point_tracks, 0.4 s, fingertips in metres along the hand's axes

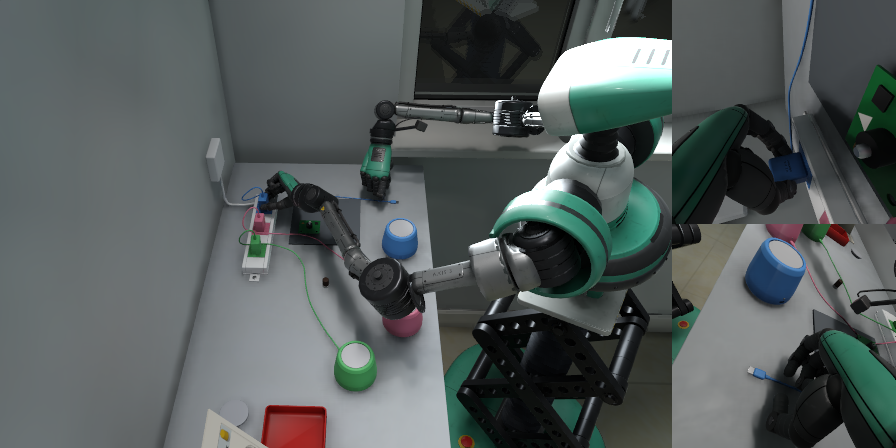R 131 -82 1622, 11 72 68, -29 68 -67, 10, tips 18 29 106, 18 65 108, 6 43 74, -10 40 66, -22 39 59. L -177 -58 1561, -82 34 47, -6 75 -66, 24, tips 8 -25 124, 18 -63 124, 8 -64 125, -10 -43 56, -22 -42 51. Base. Camera 1962, -1 -71 -71
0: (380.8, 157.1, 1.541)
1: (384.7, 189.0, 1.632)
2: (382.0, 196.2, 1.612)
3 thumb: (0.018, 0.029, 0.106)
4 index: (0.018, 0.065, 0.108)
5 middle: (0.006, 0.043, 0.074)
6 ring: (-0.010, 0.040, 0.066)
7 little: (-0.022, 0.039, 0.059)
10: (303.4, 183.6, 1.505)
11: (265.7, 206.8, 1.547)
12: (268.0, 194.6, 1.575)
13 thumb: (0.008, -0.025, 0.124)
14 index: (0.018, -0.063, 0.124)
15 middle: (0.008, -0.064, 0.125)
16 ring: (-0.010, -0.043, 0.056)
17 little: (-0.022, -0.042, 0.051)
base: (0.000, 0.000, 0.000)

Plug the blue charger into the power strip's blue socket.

0: (381.1, 157.2, 1.541)
1: (384.9, 189.2, 1.632)
2: (382.3, 196.3, 1.612)
6 ring: (-0.010, 0.041, 0.066)
7 little: (-0.022, 0.039, 0.058)
10: (303.5, 182.6, 1.503)
11: (265.4, 206.2, 1.543)
12: (267.9, 192.9, 1.574)
13 thumb: (0.008, -0.022, 0.123)
14 index: (0.018, -0.064, 0.125)
15 middle: (0.007, -0.066, 0.125)
17 little: (-0.021, -0.041, 0.051)
